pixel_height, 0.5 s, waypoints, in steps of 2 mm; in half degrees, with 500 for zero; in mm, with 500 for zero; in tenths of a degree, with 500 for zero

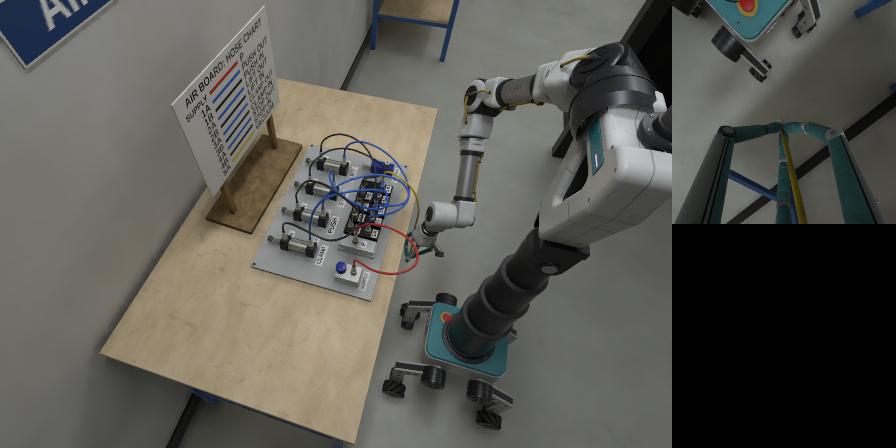R 263 1243 696, -18 98 6, -98 -18 2, 3, tips 0 -9 199, 6 3 200, -8 4 200. Base. Camera 1841, 0 83 56, 100 1 0

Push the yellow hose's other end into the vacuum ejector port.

R429234369498485487497t500508497i491495496m512493495 B500501500
